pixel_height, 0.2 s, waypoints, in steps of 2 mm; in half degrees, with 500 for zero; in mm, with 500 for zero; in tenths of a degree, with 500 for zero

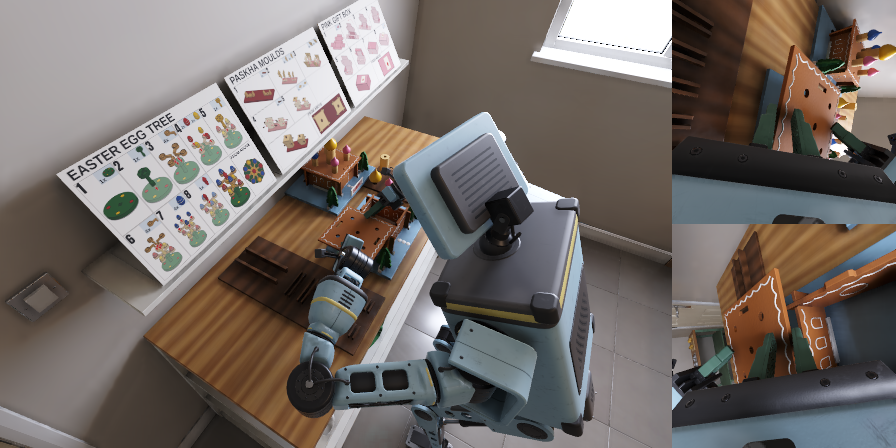R 102 866 838, -72 66 -22, 40 65 65, 22. L 8 863 686, -15 65 74, 40 -65 65, 21. Base. Camera 1858, -1 74 68, 100 1 0

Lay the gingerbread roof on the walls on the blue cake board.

R368214496501499500495 L342247498500501500496 B497467500
